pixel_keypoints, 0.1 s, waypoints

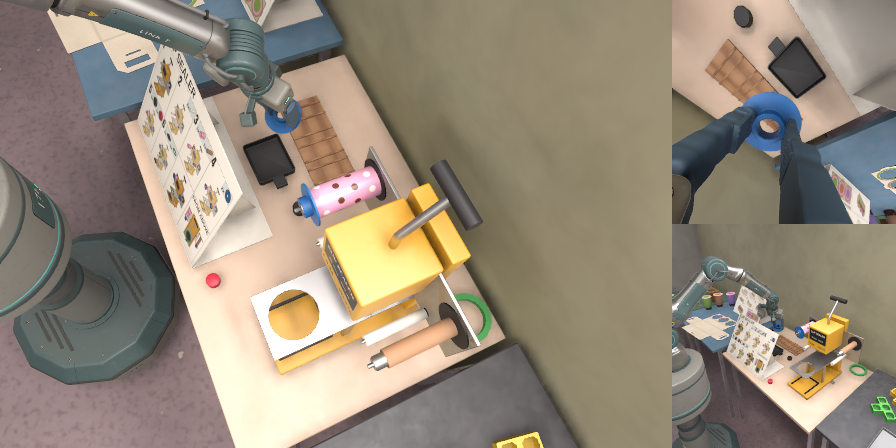R -129 -244 950, 8 10 99, -84 -53 12, 37. Base. Camera 1763, 7 -37 -93

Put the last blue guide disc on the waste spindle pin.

R418309449447346454427327455 B499501500
